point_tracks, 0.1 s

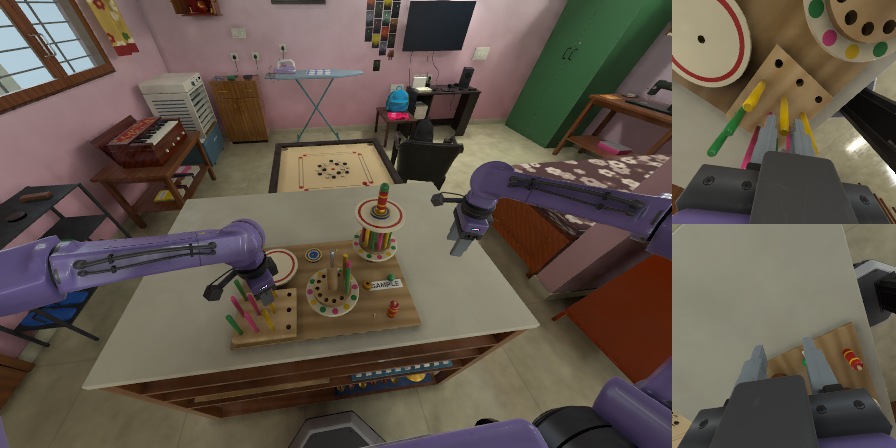R 332 56 626, 0 71 70, -20 69 -70, 48. L -179 182 571, 0 72 70, 60 56 -57, 21. Base. Camera 661, 0 -71 -70
0: (472.6, 210.8, 0.541)
1: (452.0, 234.3, 0.649)
2: (456.1, 252.5, 0.602)
10: (252.2, 267.4, 0.487)
11: (268.0, 300.6, 0.559)
12: (261.3, 288.8, 0.582)
base: (0.000, 0.000, 0.000)

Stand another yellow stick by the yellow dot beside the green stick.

0: (472.6, 210.8, 0.542)
1: (452.0, 234.3, 0.650)
2: (456.1, 252.5, 0.602)
10: (252.3, 267.4, 0.487)
11: (266.3, 297.5, 0.565)
12: (263.0, 291.7, 0.577)
base: (0.000, 0.000, -0.001)
